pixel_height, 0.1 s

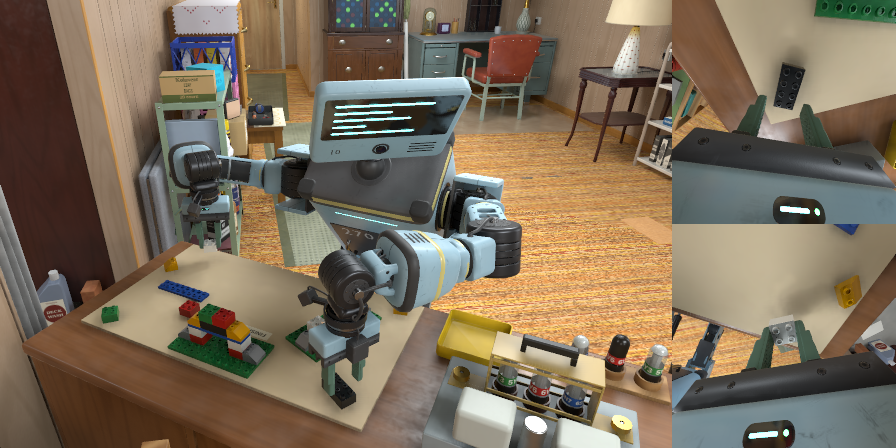R -321 618 1091, -2 100 0, -99 -2 -17, 30. L 15 622 622, -1 100 1, 82 0 57, 48. Base. Camera 682, 0 46 89, 100 0 0

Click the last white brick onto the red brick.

R226245074499516499470 L343379060 B500500500
